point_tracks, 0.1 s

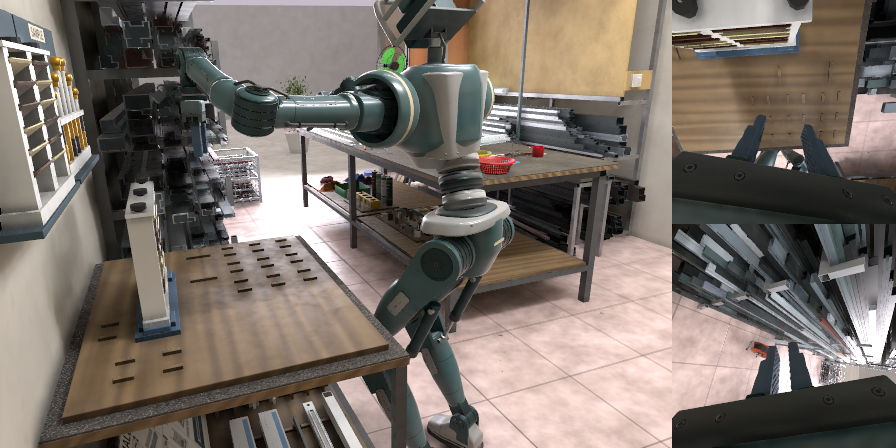R -95 -344 1704, -70 45 55, -53 -85 3, 13. L -334 -183 1214, 3 95 30, -5 -30 95, 46. Base. Camera 532, -3 -95 -30
0: (331.6, 103.8, 1.638)
1: (310.1, 128.1, 1.703)
2: (305.1, 120.1, 1.704)
10: (194.6, 99.2, 1.178)
11: (202.7, 147.1, 1.245)
12: (197.0, 151.2, 1.183)
base: (0.000, 0.000, 0.000)

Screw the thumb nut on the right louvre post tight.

done
